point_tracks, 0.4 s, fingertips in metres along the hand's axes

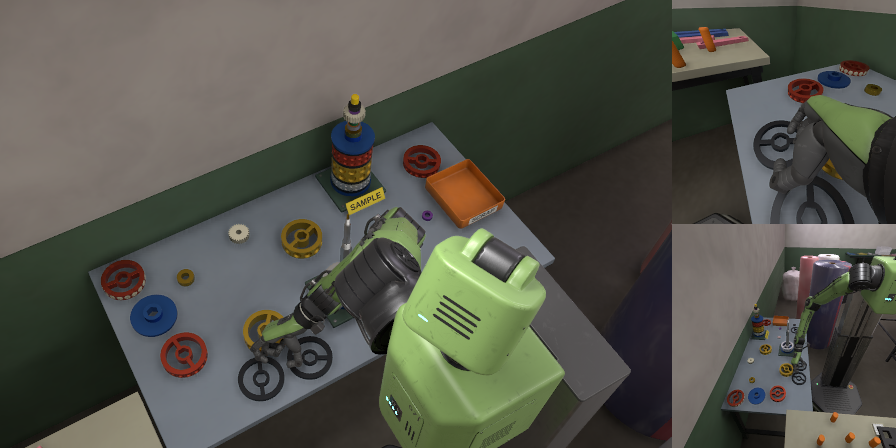R -138 331 1647, -7 92 39, -98 -13 14, 28, tips 16 17 108, 16 75 107, 6 44 74, -10 40 66. Base. Camera 1590, 2 -58 -81
0: (277.7, 320.2, 1.601)
1: (285.9, 366.5, 1.644)
2: (265.9, 363.2, 1.651)
3 thumb: (0.016, 0.017, 0.108)
4 index: (0.016, 0.075, 0.107)
5 middle: (0.006, 0.044, 0.074)
6 ring: (-0.010, 0.040, 0.066)
base: (0.000, 0.000, 0.000)

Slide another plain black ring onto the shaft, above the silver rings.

0: (274.0, 322.2, 1.600)
1: (280.9, 368.0, 1.645)
2: (262.7, 364.8, 1.651)
3 thumb: (0.016, 0.018, 0.106)
6 ring: (-0.010, 0.040, 0.067)
